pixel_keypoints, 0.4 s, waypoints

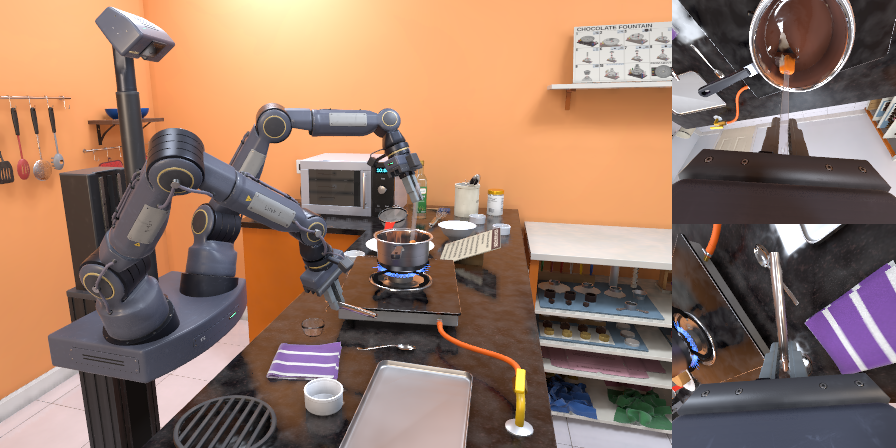R 2 184 1167, 29 80 53, -58 58 -57, 12. L 222 -74 1360, 37 93 -7, 63 -19 75, 11. Base. Camera 1430, -1 -97 -24

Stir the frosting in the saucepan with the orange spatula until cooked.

R484557500502609497497618503 L563396542581453539577454545 B500500500
